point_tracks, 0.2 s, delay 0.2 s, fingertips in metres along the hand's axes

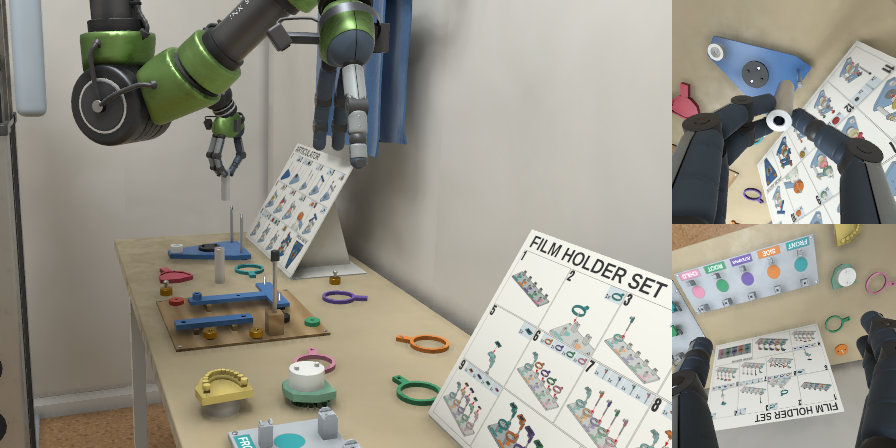R 7 -87 804, -3 97 22, -21 -22 95, 126, tips 0 -75 146, 12 74 147, -12 74 147. L -281 -137 1866, -7 98 17, 67 -8 74, 11, tips 0 13 144, 12 -15 146, -12 -14 146. Base. Camera 481, 3 -98 -22
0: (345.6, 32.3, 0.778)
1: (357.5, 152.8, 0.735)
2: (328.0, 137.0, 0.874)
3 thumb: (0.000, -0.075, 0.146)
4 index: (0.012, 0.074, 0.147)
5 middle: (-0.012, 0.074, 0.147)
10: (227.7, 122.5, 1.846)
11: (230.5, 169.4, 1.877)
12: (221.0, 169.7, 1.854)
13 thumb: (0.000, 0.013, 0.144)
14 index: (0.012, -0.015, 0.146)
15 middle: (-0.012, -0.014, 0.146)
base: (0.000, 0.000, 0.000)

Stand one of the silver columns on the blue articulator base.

0: (344.9, 32.2, 0.777)
1: (356.8, 152.8, 0.734)
2: (327.4, 137.0, 0.873)
10: (233.7, 126.0, 1.863)
11: (234.7, 172.3, 1.891)
12: (229.0, 172.7, 1.876)
13 thumb: (0.000, -0.004, 0.136)
14 index: (0.012, 0.000, 0.140)
15 middle: (-0.012, 0.000, 0.141)
